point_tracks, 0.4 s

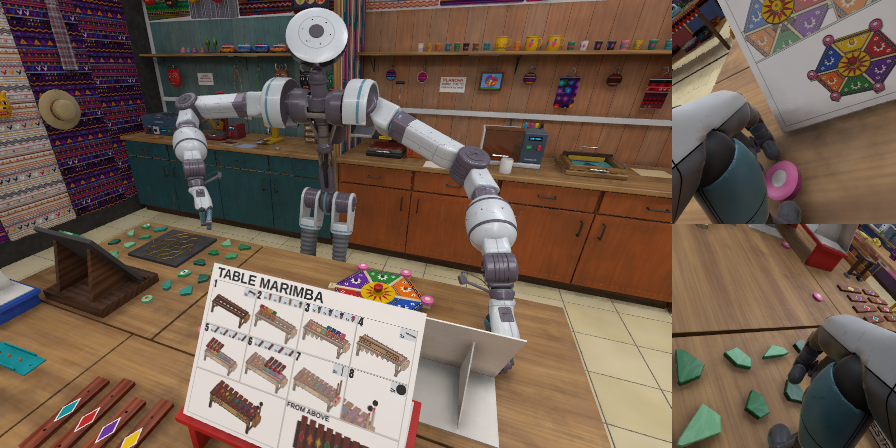R -542 9 1430, -1 91 42, 37 39 -84, 31, tips 24 22 136, 24 94 137, 9 54 93. L 436 374 933, 0 90 43, 1 -43 90, 32, tips 23 -21 137, 24 -94 138, 8 -54 93. Base. Camera 1536, 1 -90 -43
0: (203.4, 198.8, 1.380)
1: (207.4, 222.8, 1.452)
2: (208.0, 227.7, 1.408)
3: (0.024, 0.022, 0.136)
4: (0.024, 0.094, 0.137)
5: (0.009, 0.054, 0.093)
10: (501.1, 324.1, 0.881)
11: (488.2, 350.3, 0.956)
12: (496.1, 365.2, 0.909)
13: (0.023, -0.021, 0.137)
14: (0.024, -0.094, 0.138)
15: (0.008, -0.054, 0.093)
base: (0.000, 0.000, 0.000)

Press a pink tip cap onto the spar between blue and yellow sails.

0: (203.5, 198.9, 1.380)
1: (207.5, 222.9, 1.452)
2: (208.1, 227.7, 1.409)
4: (0.024, 0.093, 0.137)
5: (0.009, 0.055, 0.093)
10: (500.8, 324.8, 0.882)
11: (488.5, 351.5, 0.955)
12: (495.4, 364.9, 0.913)
13: (0.024, -0.026, 0.134)
14: (0.025, -0.089, 0.136)
15: (0.008, -0.054, 0.092)
